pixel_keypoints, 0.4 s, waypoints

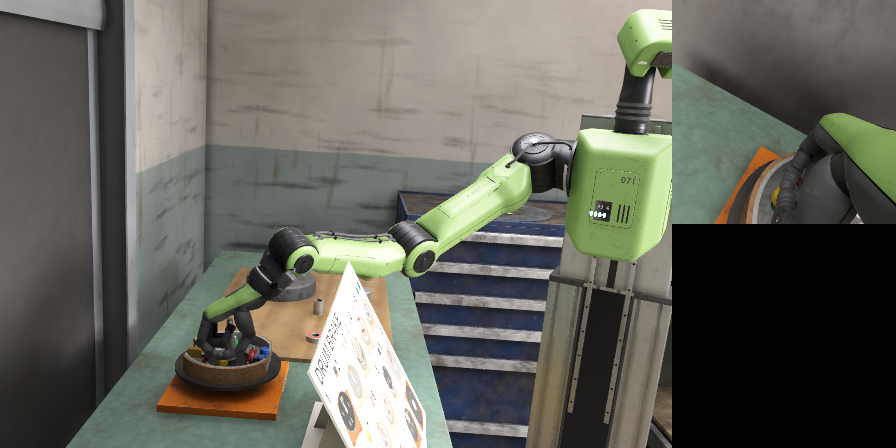R -193 234 1080, -8 99 6, -100 -8 -1, 0, tips 17 41 106, 19 52 107, 6 43 74, -10 40 66. Base. Camera 1380, 6 -97 -22

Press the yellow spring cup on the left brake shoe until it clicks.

R390614504394718505380716505t501505497i501493496m500500497r500500497 B500500501
